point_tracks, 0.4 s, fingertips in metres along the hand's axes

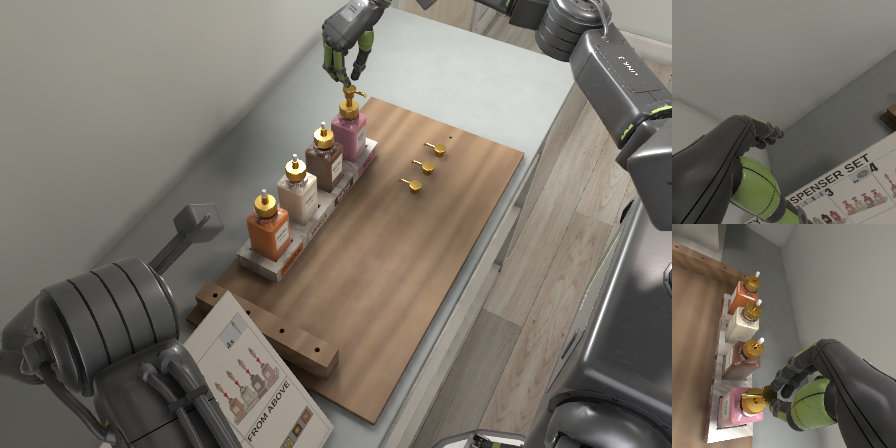R 24 -266 1109, 0 63 77, -86 39 -32, 6, tips 15 36 125, 24 57 126, 7 57 126, -10 40 66, -21 39 59. L -212 129 551, 1 62 78, 86 39 -32, 96, tips 15 12 123, 21 -106 124, 4 -106 125, -13 -107 122, -28 -104 102. Base. Camera 920, -1 -63 -78
0: (349.5, 14.9, 1.016)
1: (354.7, 72.4, 1.113)
2: (342.3, 77.0, 1.105)
3 thumb: (0.015, 0.036, 0.125)
4 index: (0.024, 0.057, 0.126)
5 middle: (0.007, 0.057, 0.126)
6 ring: (-0.010, 0.040, 0.066)
7 little: (-0.021, 0.039, 0.059)
10: (46.7, 295.8, 0.457)
11: (146.8, 399.0, 0.532)
12: (50.4, 338.3, 0.570)
13 thumb: (0.015, 0.012, 0.123)
14 index: (0.021, -0.106, 0.124)
15 middle: (0.004, -0.106, 0.125)
16 ring: (-0.013, -0.107, 0.122)
17 little: (-0.028, -0.104, 0.102)
base: (0.000, 0.000, 0.000)

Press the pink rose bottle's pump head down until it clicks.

0: (349.5, 16.7, 1.018)
1: (353.3, 74.4, 1.114)
2: (343.8, 78.0, 1.108)
3 thumb: (0.015, 0.045, 0.123)
4 index: (0.023, 0.050, 0.124)
5 middle: (0.007, 0.050, 0.124)
10: (46.6, 296.1, 0.457)
11: (146.8, 399.1, 0.532)
12: (50.5, 338.3, 0.570)
